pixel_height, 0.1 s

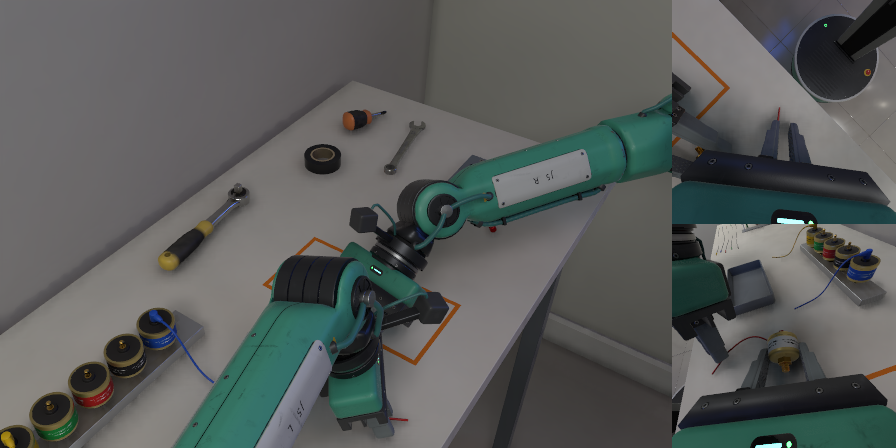R -5 649 531, -58 58 -57, -70 0 71, 44. L 49 650 435, 30 95 2, 1 2 -100, 14. Camera 674, 0 65 76, 100 0 0

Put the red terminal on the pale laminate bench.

R332348025500500500490 L367411037504485494503
